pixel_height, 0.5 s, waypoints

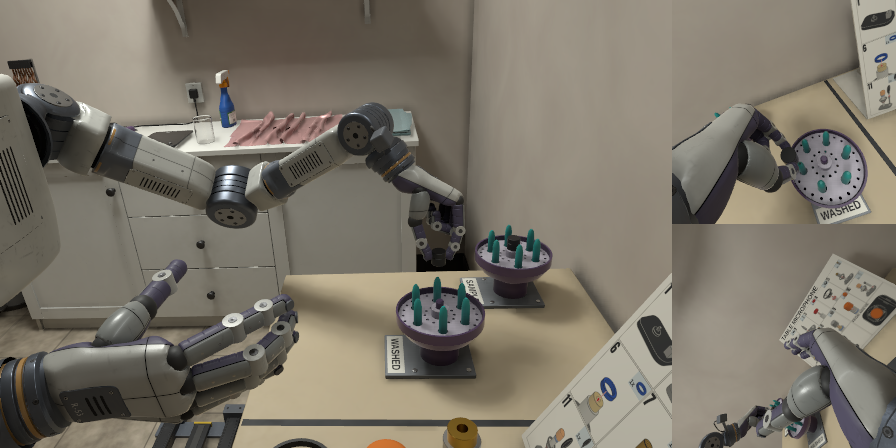R -108 220 361, 54 -15 83, 84 6 -54, 96, tips 15 -12 123, 21 106 124, 4 106 125, -13 107 122, -28 104 102. L 134 380 703, -1 93 -36, -100 -1 2, 9, tips 15 -29 124, 16 -60 125, 6 -45 63, -10 -41 56, -22 -42 51. Camera 543, -3 42 91, 100 7 0

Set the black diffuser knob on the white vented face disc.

R223290323 L439282136500501500491t502484495i503516494m500500500r499498499l500501500
